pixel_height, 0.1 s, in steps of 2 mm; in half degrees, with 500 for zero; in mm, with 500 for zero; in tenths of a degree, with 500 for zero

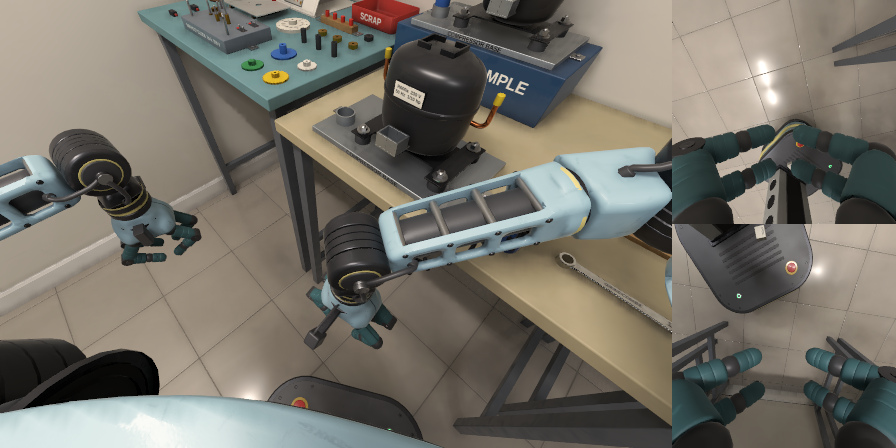R 24 477 150, 1 100 0, -79 1 61, 37, tips 18 -27 111, 19 26 111, -19 27 111, -19 -26 111. L -315 454 270, -1 100 0, 89 1 45, 14, tips 19 15 109, 19 -15 109, -19 -15 109, -19 15 109. Base. Camera 1132, 0 80 59, 100 0 0

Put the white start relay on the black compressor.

R348316327500500500501t500500500i500501500m500500500r500500500 L180256329500505500522t500513503i500487503m500487503r500514503 B500500500
